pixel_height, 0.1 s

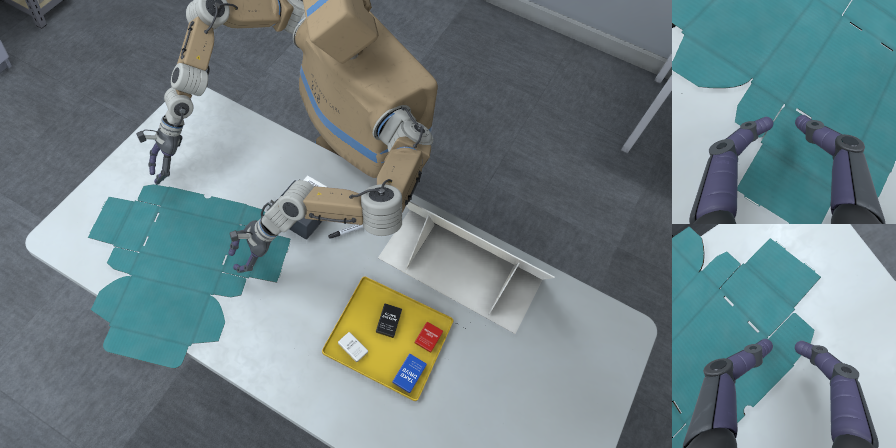R -426 1516 1078, -36 85 -39, -48 19 86, 25, tips 0 -21 146, 0 20 146. L -184 1530 825, -54 84 -8, -35 -14 93, 25, tips 0 21 146, 0 -20 146. Base. Camera 1602, 5 85 52, 100 -5 0

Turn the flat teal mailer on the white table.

R153184062502476511501i500500500 L233265057495498502501i500500500 B500500500
